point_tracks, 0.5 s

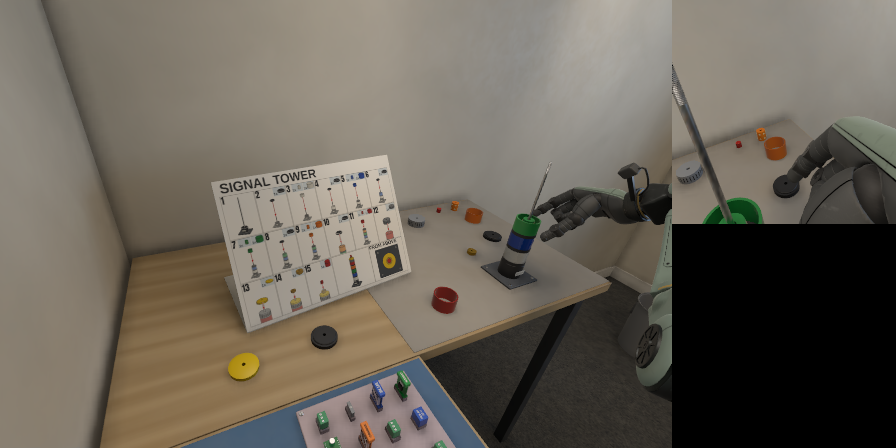R 493 -2 778, -67 51 54, 32 -46 83, 67, tips 20 -1 149, 20 118 150, 8 53 89, -13 48 80. Base. Camera 515, 4 -87 -50
0: (598.2, 194.0, 0.712)
1: (546.3, 231.0, 0.741)
2: (538.9, 214.1, 0.814)
3: (0.020, -0.001, 0.149)
4: (0.020, 0.118, 0.150)
5: (0.008, 0.053, 0.089)
6: (-0.013, 0.048, 0.080)
base: (0.000, 0.000, 0.000)

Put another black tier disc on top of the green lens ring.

0: (576.9, 200.7, 0.811)
1: (532.8, 232.6, 0.850)
2: (528.2, 221.9, 0.900)
3: (0.020, 0.016, 0.139)
4: (0.020, 0.098, 0.144)
5: (0.008, 0.053, 0.090)
